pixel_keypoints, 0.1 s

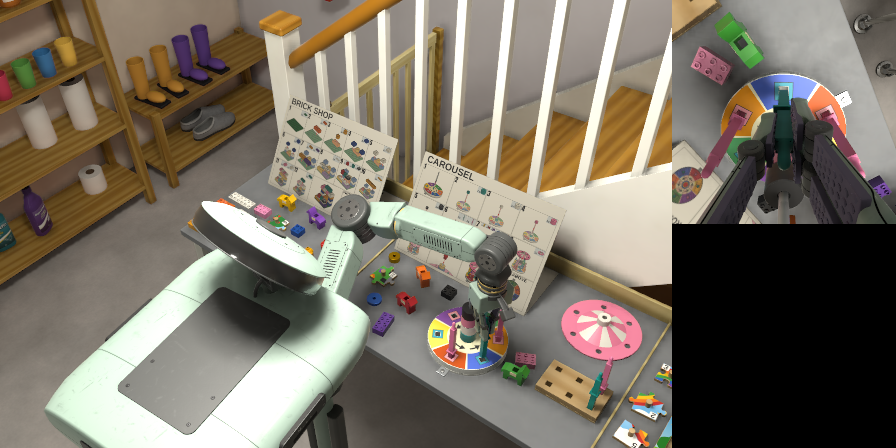R 349 242 1639, 6 74 67, -94 27 -21, 11. Base. Camera 1448, -6 -74 -67

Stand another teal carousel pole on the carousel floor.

R652606504652656503644660504
